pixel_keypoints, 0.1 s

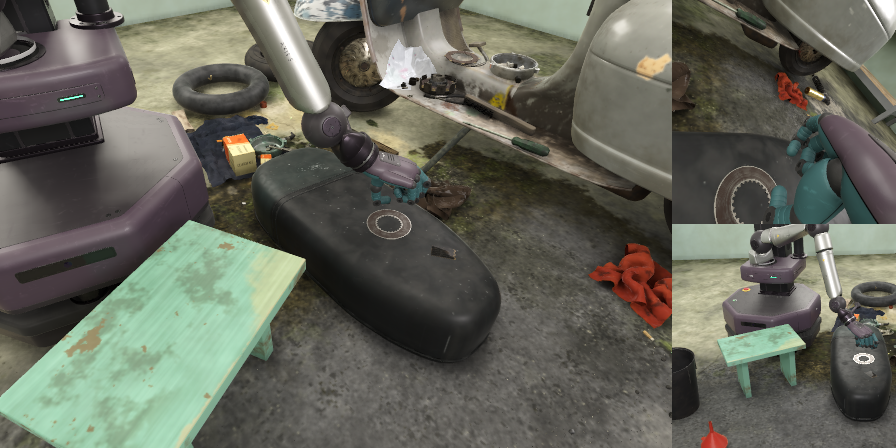R 128 -41 836, 18 73 66, 98 -15 -10, 22, tips 17 21 106, 17 72 108, 6 44 74, -10 40 66, -21 39 60. Camera 717, 2 -75 -66

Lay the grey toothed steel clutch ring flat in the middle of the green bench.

R578415530559489524582488530t500500500i500500500m500500500r500500500l500500500
